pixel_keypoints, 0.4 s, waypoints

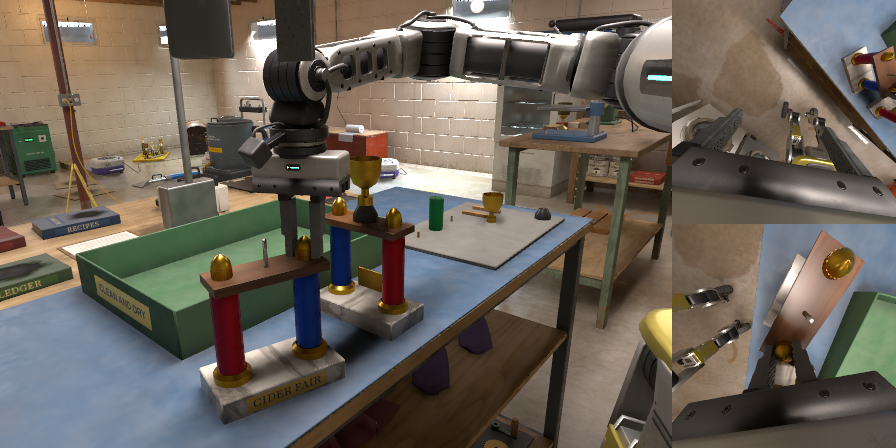R -40 29 626, 2 96 29, -95 -7 29, 23. L -35 -87 223, 3 95 30, 19 -30 93, 110. Base. Camera 1245, -3 -95 -30

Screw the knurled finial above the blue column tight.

R463393500488537493448529508 L401045500 B500500500
